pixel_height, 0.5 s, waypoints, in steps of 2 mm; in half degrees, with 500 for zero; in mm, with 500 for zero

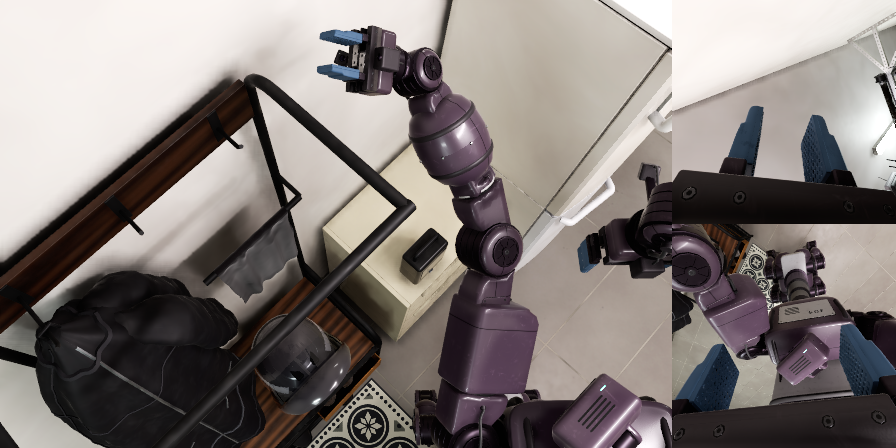R 395 890 271, 0 100 0, 100 0 0, 94. L -32 755 549, -77 -61 -20, -10 42 -90, 38. Camera 1983, -3 94 35, 100 3 0

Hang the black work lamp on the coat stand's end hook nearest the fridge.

R619257547 L357064572447470569490
